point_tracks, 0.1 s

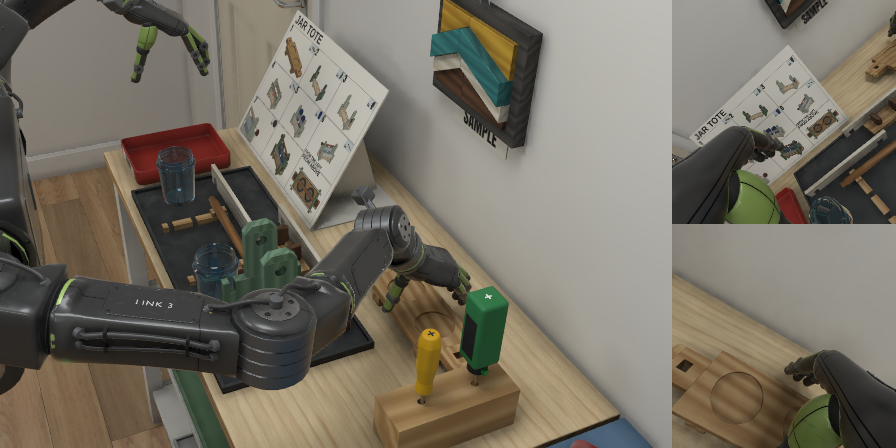R 137 117 1333, -9 72 69, 92 -21 34, 96, tips 15 -12 123, 21 106 124, 4 106 125, -13 107 122, -28 104 102. L -290 -265 1457, -2 82 57, -94 17 -28, 96, tips 15 12 123, 21 -106 124, 4 -106 125, -13 -107 122, -28 -104 102. Base. Camera 916, 2 -82 -57
0: (433.4, 243.5, 1.250)
1: (388.0, 305.0, 1.313)
2: (452.1, 287.4, 1.352)
3: (0.015, -0.012, 0.123)
4: (0.021, 0.106, 0.124)
5: (0.004, 0.106, 0.125)
6: (-0.013, 0.107, 0.122)
7: (-0.028, 0.104, 0.102)
10: (162.3, 4.5, 1.388)
11: (135.4, 75.3, 1.440)
12: (201.9, 67.2, 1.473)
13: (0.015, 0.012, 0.123)
14: (0.021, -0.106, 0.124)
15: (0.004, -0.106, 0.125)
16: (-0.013, -0.107, 0.122)
17: (-0.028, -0.104, 0.102)
base: (0.000, 0.000, 0.000)

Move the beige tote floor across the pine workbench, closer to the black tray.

0: (431.9, 251.3, 1.259)
1: (387.3, 312.1, 1.323)
2: (451.0, 294.0, 1.362)
